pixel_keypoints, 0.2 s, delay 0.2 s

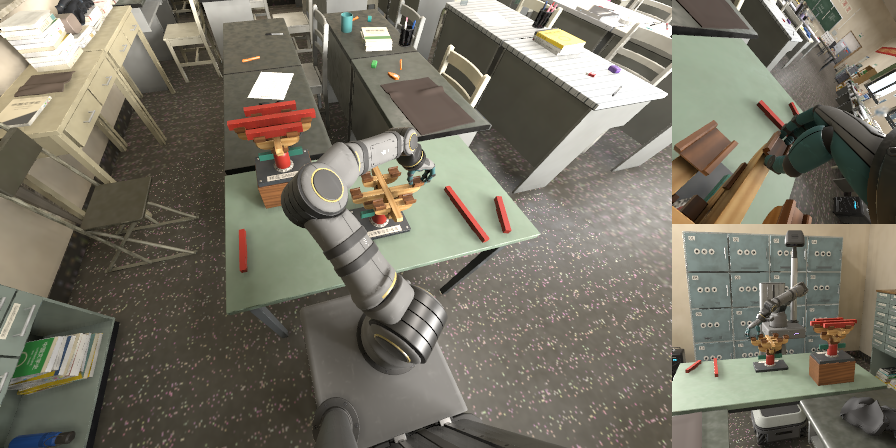R 256 -136 766, 2 54 84, 95 -27 15, 28, tips 15 20 104, 17 61 105, 3 60 106. Base. Head -15 57. Camera 763, 0 -55 -84

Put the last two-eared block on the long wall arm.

R591390500569439497590430503t497487500i500512500m500512500 B500500500
